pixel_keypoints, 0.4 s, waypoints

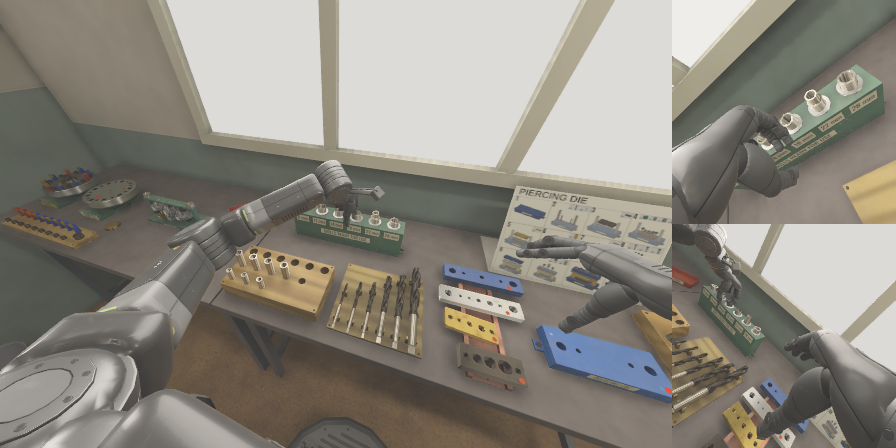R 337 100 360, -18 48 86, -14 -88 46, 96, tips 15 -12 123, 21 106 124, 4 106 125, -13 107 122, -28 104 102. L 42 -16 709, 1 74 67, -30 64 -71, 29, tips 15 -25 124, 24 -69 125, 6 -68 125, -10 -40 64, -22 -40 58. Base. Head 21 41. Camera 626, 0 -76 -66

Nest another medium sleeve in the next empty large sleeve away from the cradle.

R810553498729650499688541499 L465483427467537437472523431t500500500i500500500m499500500r500500502l500500500 B500500500 E500500
